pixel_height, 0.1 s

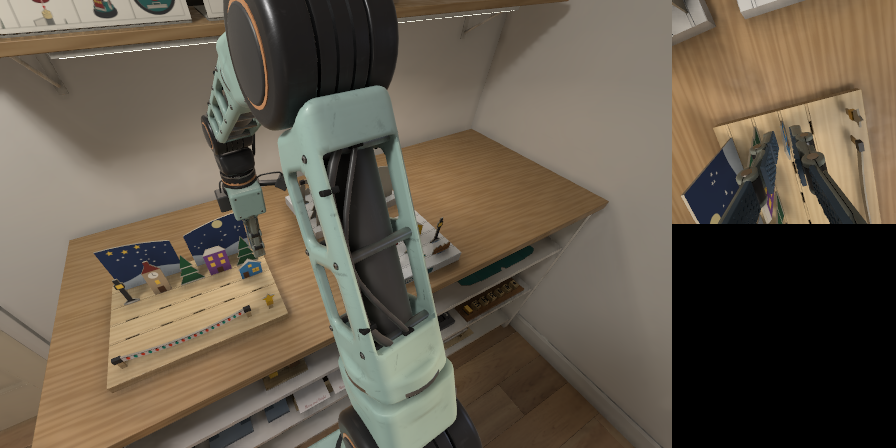R -184 511 482, 0 100 0, 45 0 -89, 18. Base. Head -27 43. Camera 636, 0 68 73, 100 0 0

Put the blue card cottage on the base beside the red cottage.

R245248118500500501500 E501500
